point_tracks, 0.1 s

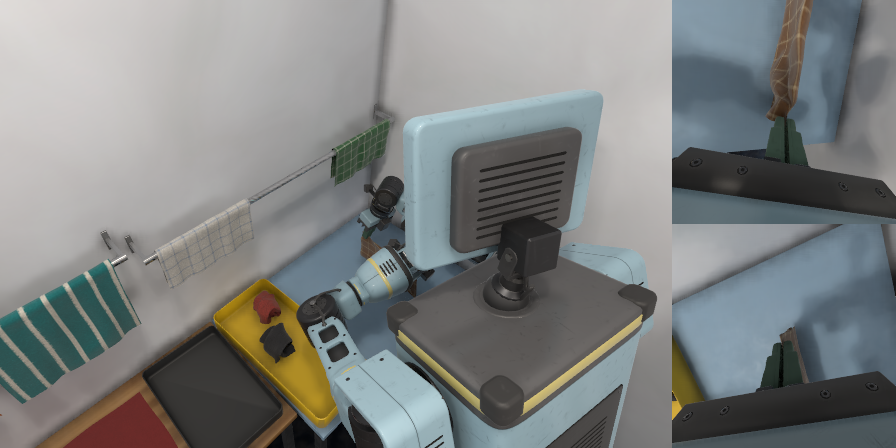R 101 33 1357, -25 60 76, 76 -36 54, 2. L 233 148 1240, 6 38 92, 74 -63 21, 2. Base. Camera 1099, 2 -72 -70
0: (378.4, 209.9, 1.266)
1: (363.7, 234.3, 1.351)
2: (368.6, 231.8, 1.363)
10: (418.7, 261.1, 1.129)
11: (416.3, 270.5, 1.242)
12: (411.0, 275.5, 1.238)
base: (0.000, 0.000, 0.000)

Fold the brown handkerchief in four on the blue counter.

0: (367.4, 217.2, 1.241)
1: (352.6, 241.5, 1.326)
2: (358.1, 238.7, 1.339)
10: (408.5, 268.3, 1.106)
11: (405.9, 278.5, 1.219)
12: (400.0, 283.8, 1.213)
